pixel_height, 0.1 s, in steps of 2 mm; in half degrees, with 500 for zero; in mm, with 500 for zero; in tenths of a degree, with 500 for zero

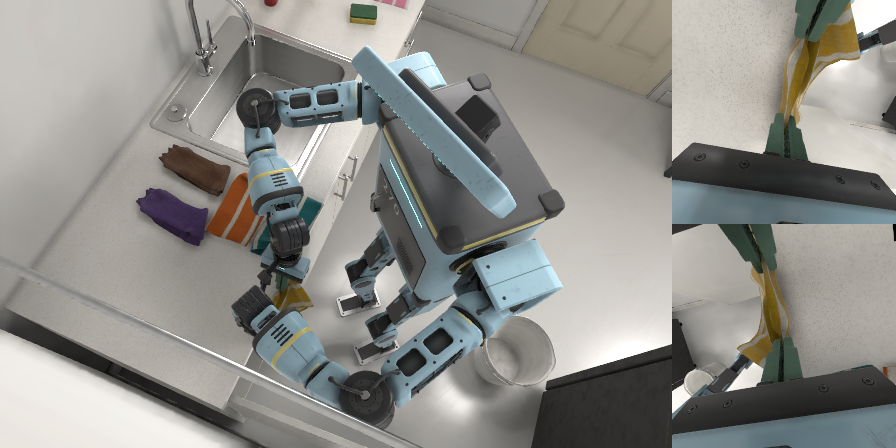R -52 1217 398, -11 96 -26, -92 0 38, 3. L -94 1219 297, 3 100 8, 92 1 -39, 4. Base. Camera 2173, 7 90 43, 100 -7 0

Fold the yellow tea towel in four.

R272281475500500499497 L253319474499500500496 B500500500
